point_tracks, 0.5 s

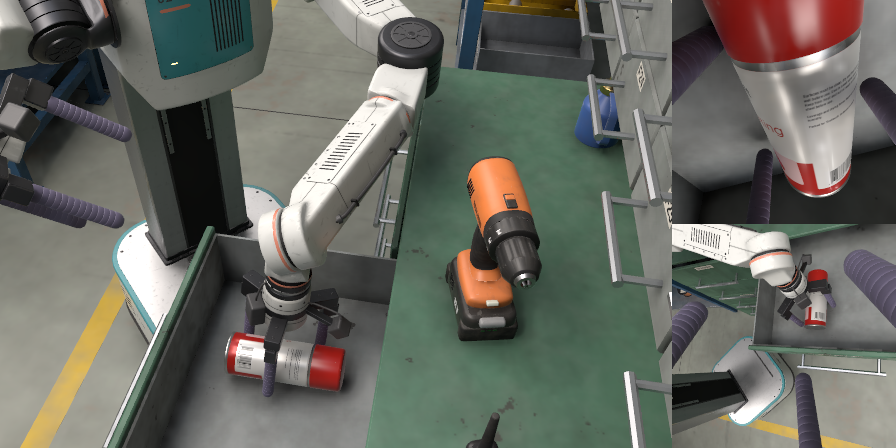R -252 -36 735, 75 31 59, 41 47 -78, 116. L -88 204 1055, -13 76 64, -18 61 -77, 116. Camera 919, 0 -70 -71
0: (-15.3, 148.1, 0.664)
1: (92.9, 163.9, 0.787)
2: (111.7, 219.0, 0.682)
10: (284.5, 301.5, 0.979)
11: (266.8, 389.8, 1.003)
12: (288.2, 322.9, 1.107)

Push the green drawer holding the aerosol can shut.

0: (-14.5, 148.7, 0.664)
1: (93.5, 164.6, 0.787)
2: (112.4, 219.7, 0.682)
10: (283.4, 279.2, 0.946)
11: (265.0, 371.0, 0.970)
12: (287.3, 303.8, 1.075)
